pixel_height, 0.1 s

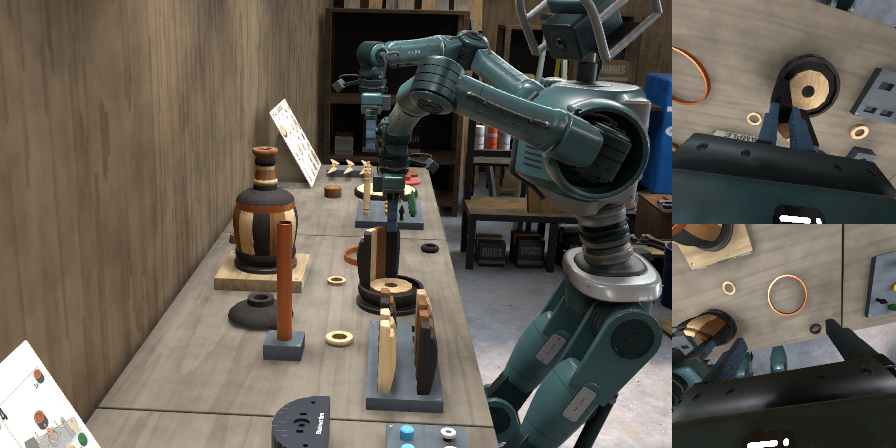R 93 325 1898, 1 100 0, 7 0 100, 110. L 133 470 1654, 0 100 0, -6 0 -100, 16. Base. Camera 634, 1 27 96, 100 -2 0

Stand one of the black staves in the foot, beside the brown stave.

R370140309 L391226160500500500484 B500500500
